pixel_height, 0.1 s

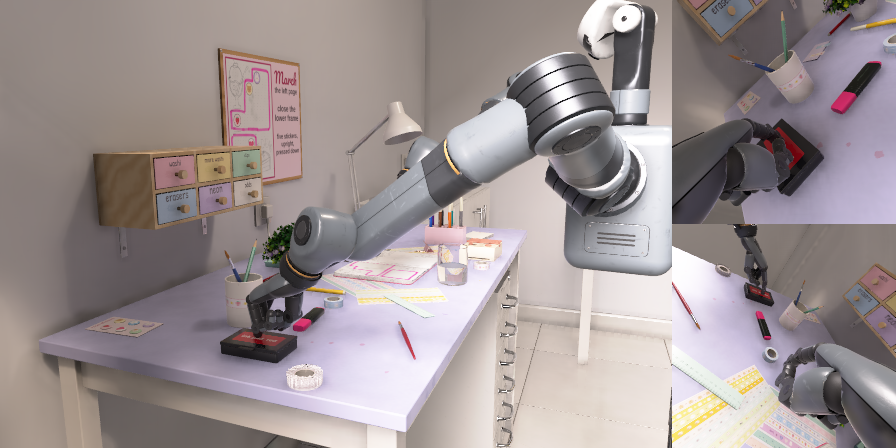R 120 264 1239, 0 100 0, -90 0 -43, 0, tips 35 77 95, 30 110 121, 6 40 65, -13 38 59. L -96 345 865, 0 100 0, 80 0 -60, 0, tips 36 -77 94, 30 -110 121, 6 -40 65, -13 -37 59. Base. Camera 376, 0 17 98, 100 2 0

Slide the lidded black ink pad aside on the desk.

R390242112t500500500i500500500m500500500r500500500 L279344027499500499500t500500500i500501500m500500500r500500500 B500500500
